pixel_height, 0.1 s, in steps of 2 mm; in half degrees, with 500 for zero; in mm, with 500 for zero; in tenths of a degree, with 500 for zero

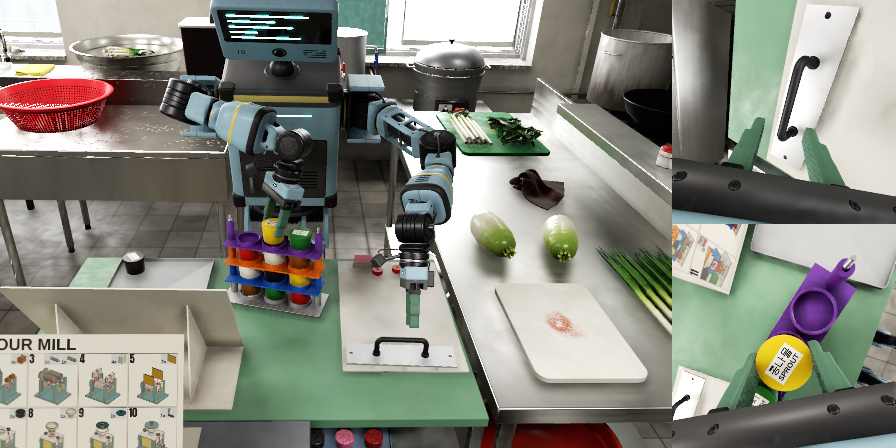R -133 666 1214, -25 96 -15, -53 -1 85, 55. L 192 793 1023, 0 85 -52, 1 52 85, 44. Base. Camera 1733, 1 47 88, 100 -3 0

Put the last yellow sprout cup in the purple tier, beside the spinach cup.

R272229529500500500494 L411320470 B500500500
